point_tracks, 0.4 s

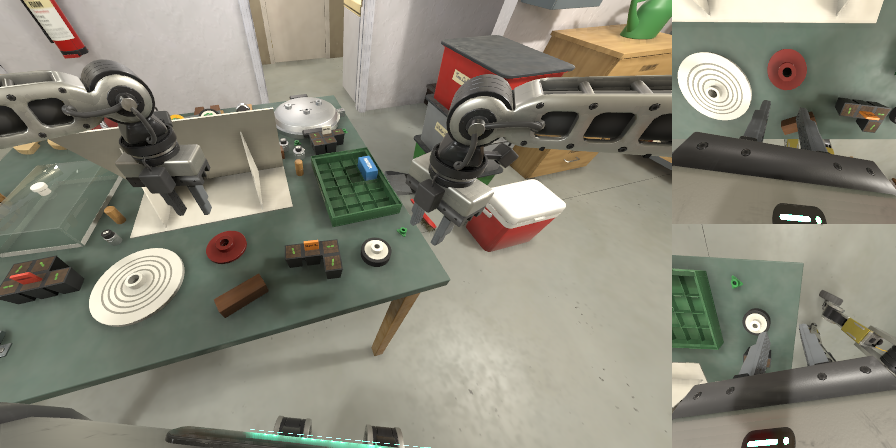R 162 7 439, 0 64 77, 53 65 -55, 42. L -272 -31 470, 0 64 77, 100 -4 3, 38. Base. Camera 513, 0 -64 -77
0: (450.2, 173.0, 0.346)
1: (413.9, 215.8, 0.455)
2: (439.3, 238.8, 0.422)
10: (157.2, 152.4, 0.378)
11: (207.4, 206.0, 0.471)
12: (176.6, 207.0, 0.469)
base: (0.000, 0.000, 0.000)

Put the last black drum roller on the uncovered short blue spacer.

0: (451.0, 172.8, 0.345)
1: (414.6, 215.6, 0.454)
2: (439.9, 238.8, 0.420)
10: (158.0, 152.3, 0.378)
11: (207.9, 206.0, 0.471)
12: (177.1, 207.0, 0.469)
base: (0.010, 0.000, 0.038)
